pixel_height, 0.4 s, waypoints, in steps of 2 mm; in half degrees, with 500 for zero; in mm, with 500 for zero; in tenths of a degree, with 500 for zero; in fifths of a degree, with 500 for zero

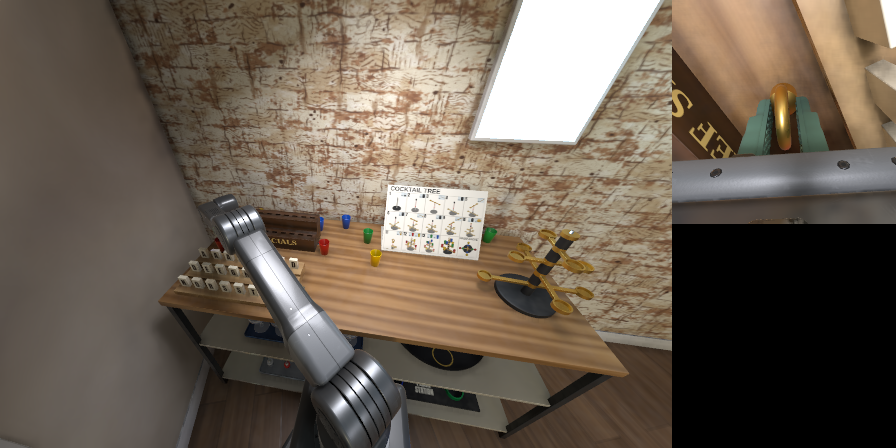R -419 669 745, 0 100 0, -52 0 -86, 21. Base. Head 9 36. Camera 1487, 0 58 81, 100 0 0

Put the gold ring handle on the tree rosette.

R240248408500500500479 B500500500
